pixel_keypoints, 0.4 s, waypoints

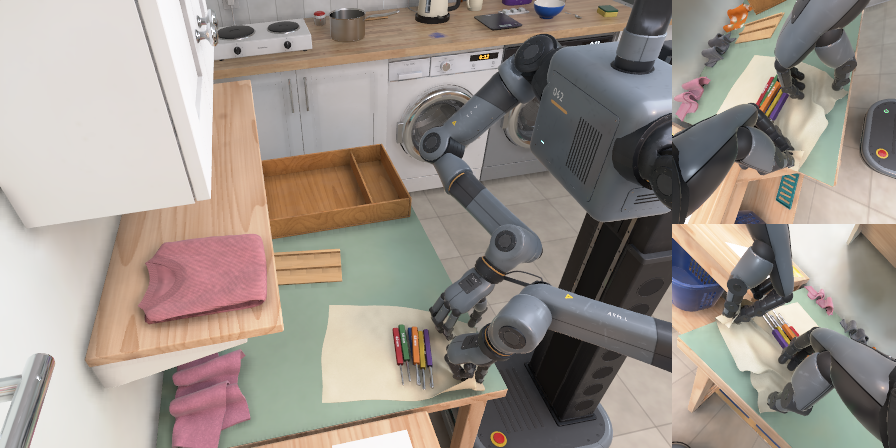R 271 226 1031, 2 77 64, -93 25 -28, 46, tips 17 15 124, 26 78 125, 6 78 125, -15 79 121. L 273 298 933, 26 81 53, 82 11 -57, 0, tips 16 -37 125, 24 -50 125, 6 -49 126, -14 -42 56. Base. Camera 1699, -5 -77 -64

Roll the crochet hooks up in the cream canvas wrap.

R629601507635648507607664506t500500501i500499499m500500500r500500500 L629660500t503478492i499511495m500510495r500500501 B500500500
